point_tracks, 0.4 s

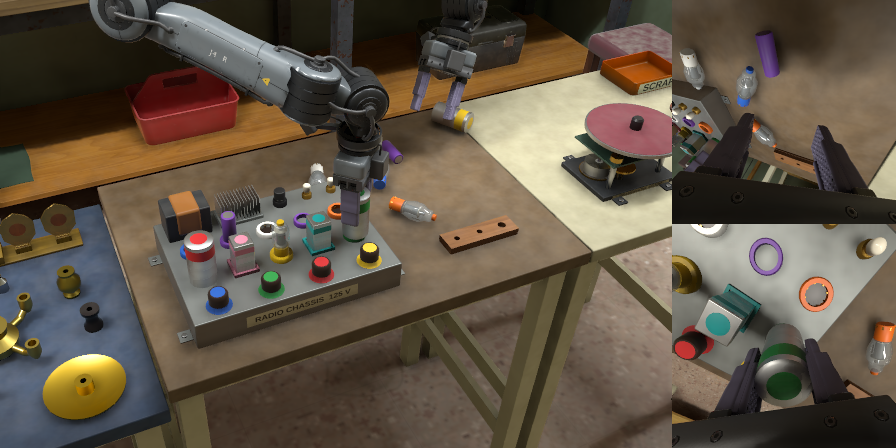R 32 -26 1237, -2 77 64, 35 -60 72, 44. L 189 -224 1472, -27 95 16, 93 21 30, 61. Base. Camera 880, 2 -77 -64
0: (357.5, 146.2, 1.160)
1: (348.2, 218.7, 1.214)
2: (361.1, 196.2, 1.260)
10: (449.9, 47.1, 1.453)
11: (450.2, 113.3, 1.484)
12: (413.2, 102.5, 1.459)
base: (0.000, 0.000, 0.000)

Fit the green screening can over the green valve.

0: (356.9, 153.2, 1.168)
1: (348.7, 223.1, 1.225)
2: (359.6, 204.0, 1.264)
10: (451.9, 34.9, 1.498)
11: (456.3, 91.4, 1.575)
12: (425.2, 94.1, 1.535)
